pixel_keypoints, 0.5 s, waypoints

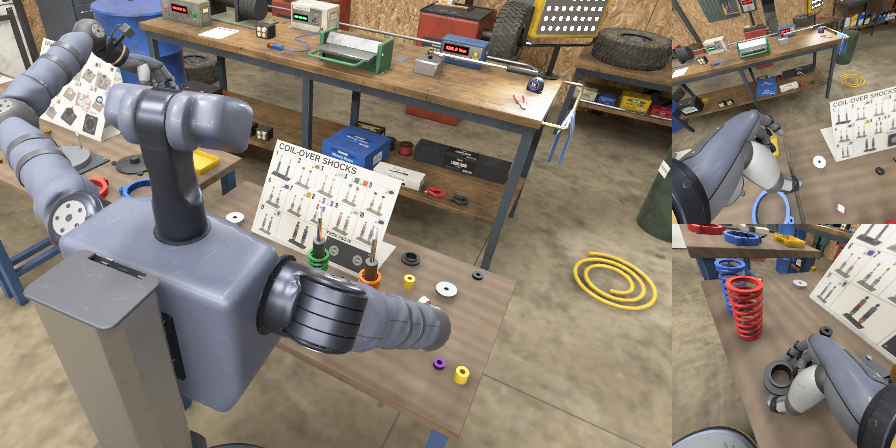R -213 202 1237, -49 74 45, -18 -59 78, 39, tips 15 10 124, 15 84 125, 6 43 74, -10 40 66, -21 39 59. L -462 -344 1268, 36 84 41, -40 53 -75, 47, tips 15 -4 124, 15 -89 125, 6 -43 74, -10 -40 66, -21 -39 59. Base. Camera 1687, 5 -80 -60

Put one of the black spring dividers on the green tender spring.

R439565500420620507419604494t501514499i501484499m500500497r500500498l501500498 L306244500320316498339302502t500501500i500500500m500500501r500500499l500500500 B500500500
